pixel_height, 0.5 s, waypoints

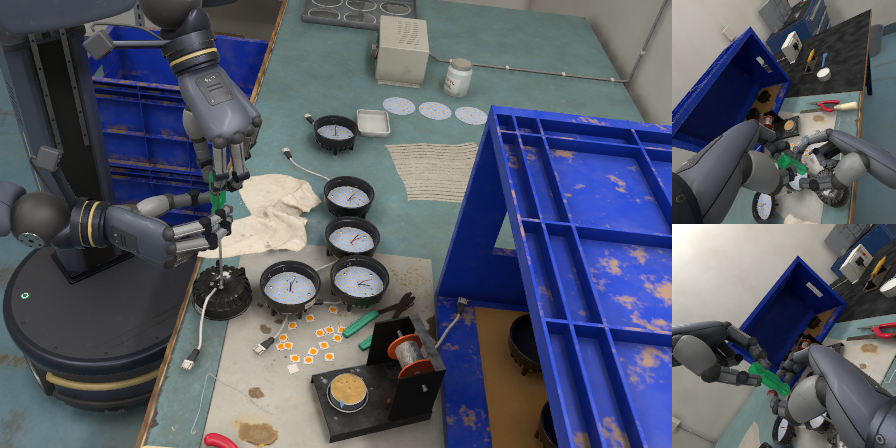R -112 541 617, 81 0 59, 59 0 -81, 28, tips 15 25 124, 24 68 125, 7 68 125, -10 40 66, -22 39 59. L -109 494 619, 0 100 0, -66 0 75, 10, tips 18 -35 124, 24 -59 125, 6 -60 125, -10 -43 56, -22 -41 51. Camera 743, 6 67 74, 100 -9 0

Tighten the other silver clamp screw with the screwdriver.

R200224180488501516568t500465500i499536500m500538500r500500500l500500499 L213179245500490500490t494477490i497512495m499513494r500501500l501501500
